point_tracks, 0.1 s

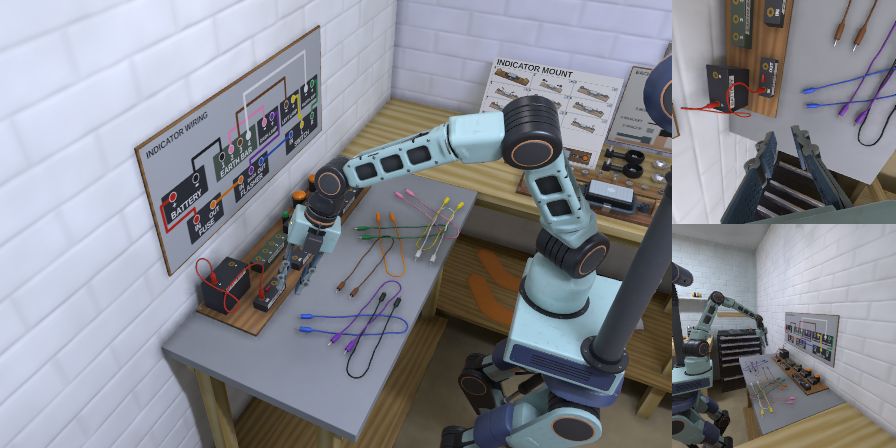R -97 127 1178, -35 76 54, 94 28 22, 28. Base. Camera 1009, 0 -77 -63
0: (308.2, 240.0, 1.113)
1: (279.7, 278.5, 1.173)
2: (300.9, 284.1, 1.183)
base: (0.000, 0.000, 0.000)

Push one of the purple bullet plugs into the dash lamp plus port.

0: (319.6, 243.8, 1.131)
1: (291.1, 284.3, 1.184)
2: (311.9, 291.5, 1.189)
